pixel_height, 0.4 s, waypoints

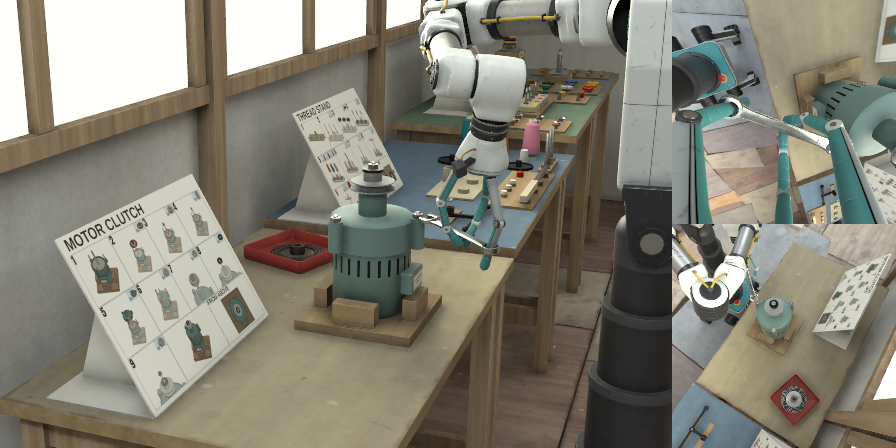R 217 499 1518, -11 96 24, -42 -26 87, 38, tips 0 -65 200, 5 2 199, -5 2 199. Base. Camera 696, 0 29 96, 100 -1 0

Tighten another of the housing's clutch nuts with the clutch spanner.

R460239198501499500485t500500500i494499498m505499498 B500500500
